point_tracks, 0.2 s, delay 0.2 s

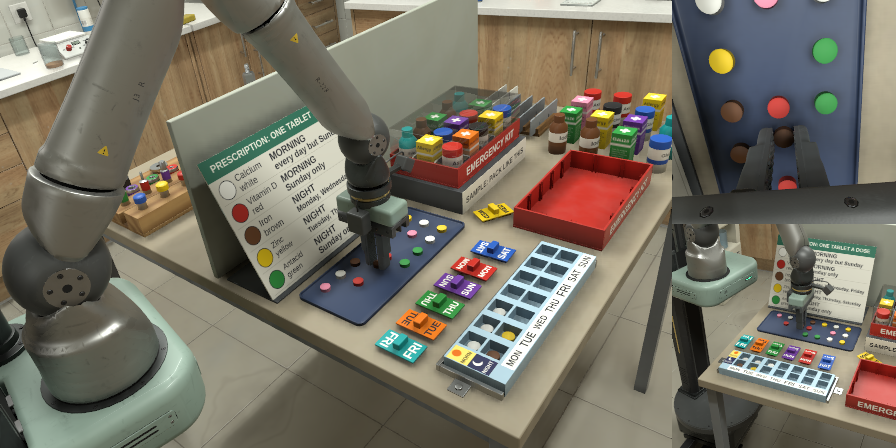R 70 59 965, 13 84 53, 76 26 -60, 17. Camera 1412, -13 -84 -53
0: (369.5, 197.0, 0.901)
1: (367.9, 254.8, 0.976)
2: (385.2, 261.3, 0.954)

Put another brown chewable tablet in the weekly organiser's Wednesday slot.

0: (400.8, 188.4, 0.844)
1: (397.0, 250.7, 0.918)
2: (415.1, 257.1, 0.897)
